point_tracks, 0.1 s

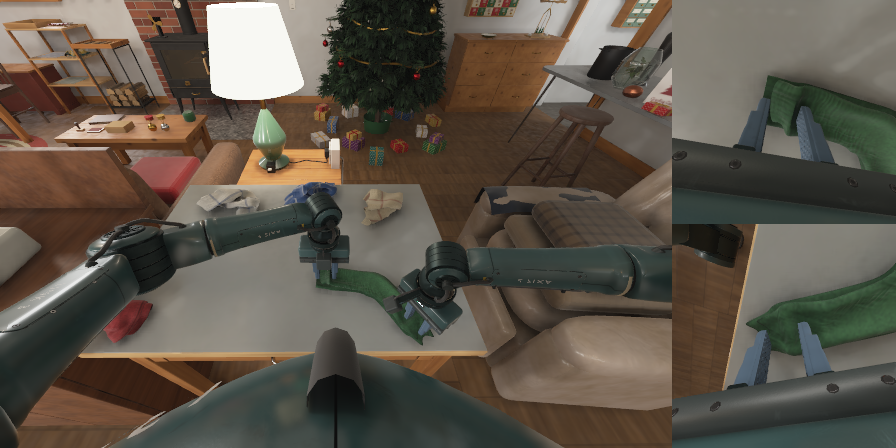R 177 213 541, 0 71 71, -54 -59 60, 31. L -26 125 627, 0 71 70, 100 1 -1, 31. Base. Head 0 45. Camera 1320, 0 -71 -71
0: (430.3, 292.3, 0.456)
1: (424.4, 330.2, 0.526)
2: (407.1, 310.8, 0.556)
10: (323.3, 241.0, 0.543)
11: (334.9, 272.3, 0.627)
12: (314.9, 272.1, 0.627)
base: (0.000, 0.000, 0.000)
head: (-0.001, 0.786)

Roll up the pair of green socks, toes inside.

0: (433.2, 286.0, 0.443)
1: (426.8, 325.7, 0.512)
2: (408.9, 306.2, 0.543)
10: (323.0, 233.8, 0.526)
11: (334.9, 267.0, 0.610)
12: (314.4, 266.8, 0.611)
